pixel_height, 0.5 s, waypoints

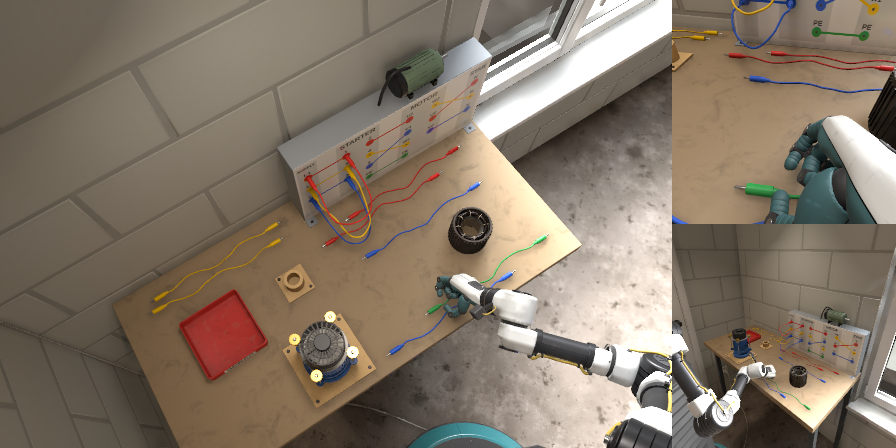R 204 1392 366, -51 84 -20, -36 0 93, 12, tips 17 28 106, 17 66 108, 6 44 74, -10 40 66, -21 39 60. Base. Camera 1418, -4 92 39, 100 5 0

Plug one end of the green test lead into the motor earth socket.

R440302024500500500500t500499500i500500500m500499501r500500500l500500500 B500500500
